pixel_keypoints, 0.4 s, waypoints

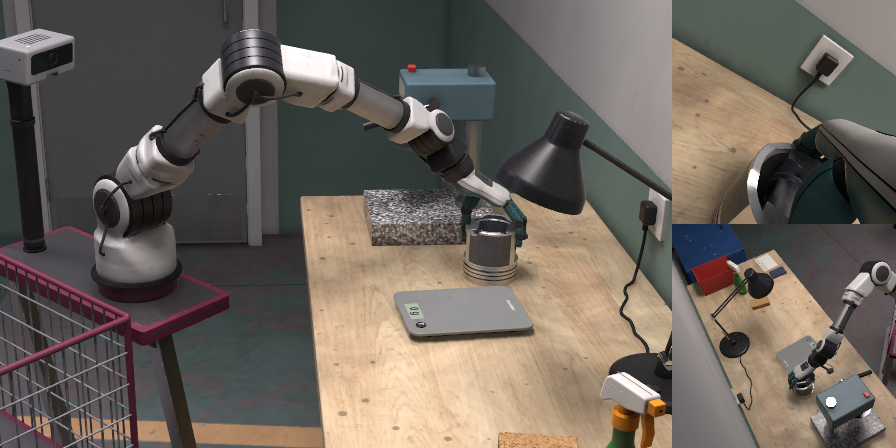R 290 22 2128, 2 93 37, 99 4 -14, 88, tips 16 4 125, 22 113 121, 5 100 125, -12 102 122. Camera 894, 1 -93 -37

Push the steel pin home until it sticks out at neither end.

R655428500627511503675522496t501520500i497485505m500493500r500498501
